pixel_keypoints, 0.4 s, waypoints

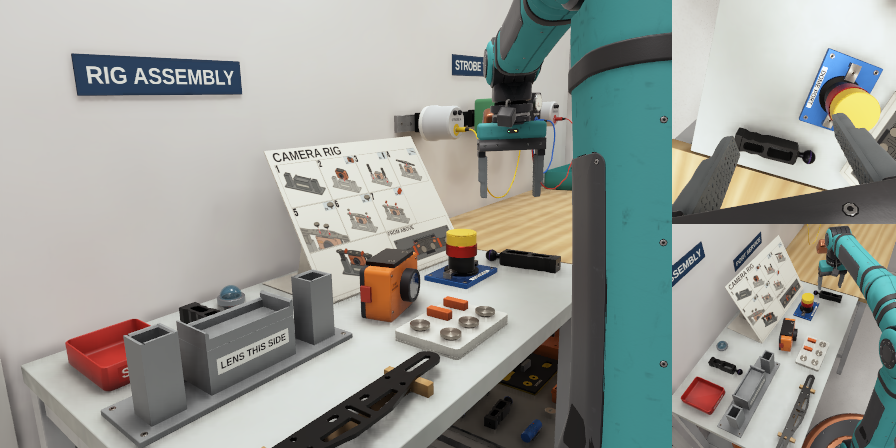R 314 -61 919, 6 98 21, -98 2 19, 80. Camera 323, -5 -98 -21

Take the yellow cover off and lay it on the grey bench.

R624380563650475551598472573
